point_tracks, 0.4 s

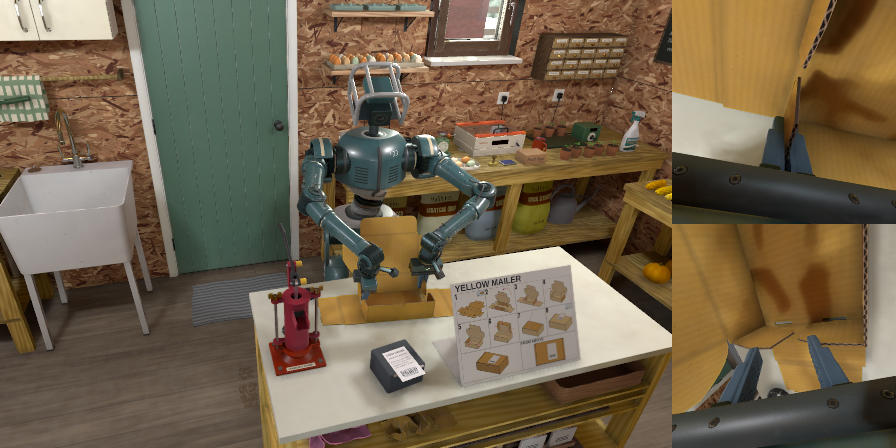R 95 223 1627, -8 58 81, 13 81 -57, 52. L 315 223 1748, -6 76 64, -99 5 -15, 2. Base. Camera 1090, 3 -87 -50
0: (367.1, 270.3, 1.530)
1: (360.7, 278.3, 1.648)
2: (364.2, 297.0, 1.607)
10: (426.0, 260.3, 1.671)
11: (417.2, 283.5, 1.747)
12: (423.0, 283.1, 1.750)
base: (0.000, 0.000, 0.000)

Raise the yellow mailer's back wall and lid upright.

0: (366.3, 269.9, 1.542)
1: (360.1, 280.3, 1.658)
2: (364.1, 300.2, 1.605)
10: (429.4, 272.8, 1.640)
11: (417.9, 286.4, 1.741)
12: (423.4, 286.0, 1.745)
